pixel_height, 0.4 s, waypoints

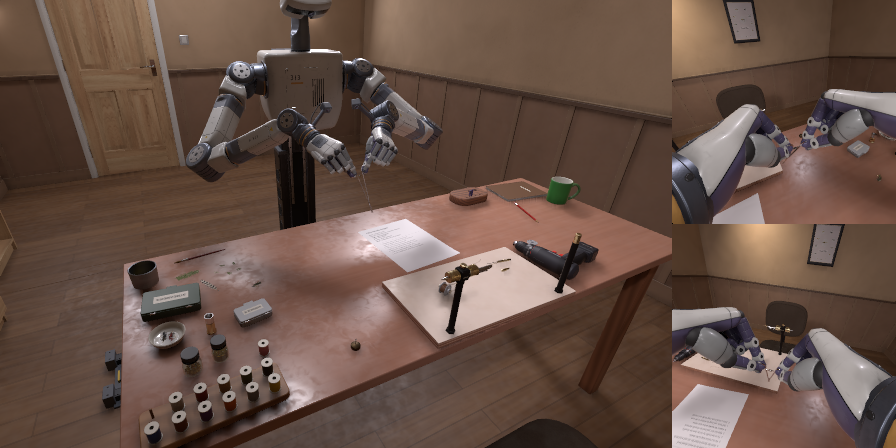R 48 363 976, 63 77 -5, 33 -33 -88, 0, tips 10 43 124, 18 45 124, 6 45 63, -10 43 56, -22 42 51. L 84 359 992, -45 77 -46, -34 34 88, 0, tips 10 -42 124, 18 -45 123, 6 -45 63, -10 -43 56, -22 -42 51. Base. Camera 660, 0 47 88, 100 -1 0

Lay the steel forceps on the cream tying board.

R351171298500499500501t509531485i506474483m500500499r500500500l501499501 L364169298501501499500t509469485i506526483m500500500r500500500l500500500 B490611516
